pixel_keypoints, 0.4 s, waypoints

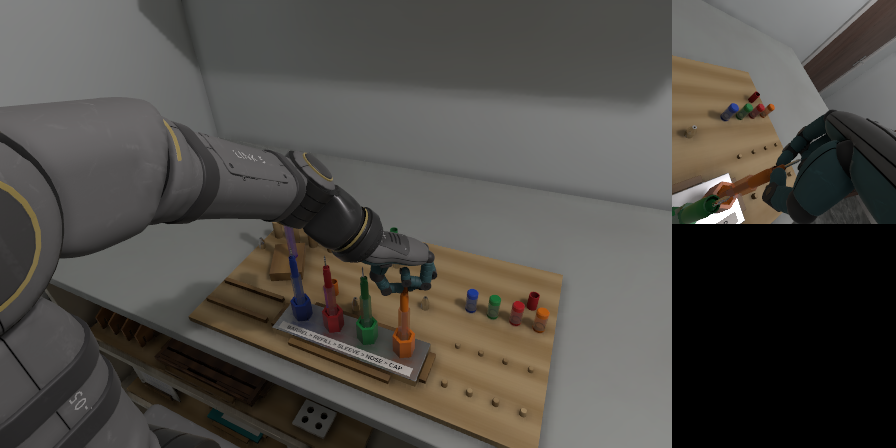R 93 90 554, 16 79 59, 99 -15 -6, 0, tips 15 29 90, 16 44 91, 5 38 54. Base. Camera 1354, -9 -80 -59

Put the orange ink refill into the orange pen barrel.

R564493501559605501582600500t500490501i499511500m500499503 B500500500
